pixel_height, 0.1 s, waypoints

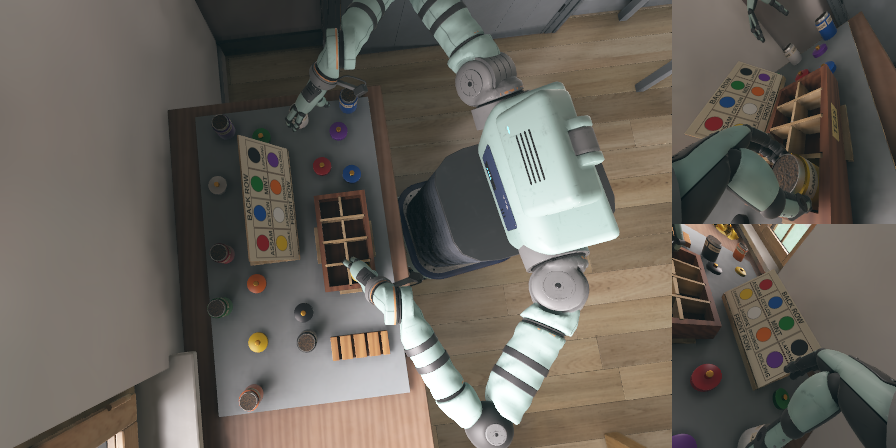R -65 938 398, 0 100 0, -81 0 -58, 81, tips 13 -10 103, 18 89 104, 3 90 105. L 59 1022 25, 0 100 0, 76 0 -65, 43, tips 12 -10 104, 18 -65 105, 4 -65 105. Base. Camera 1105, 0 99 14, 100 0 0

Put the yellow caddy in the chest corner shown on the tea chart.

R309115168499501499500 L360271084500502500481t501490499i499506499m500503499 B500500500
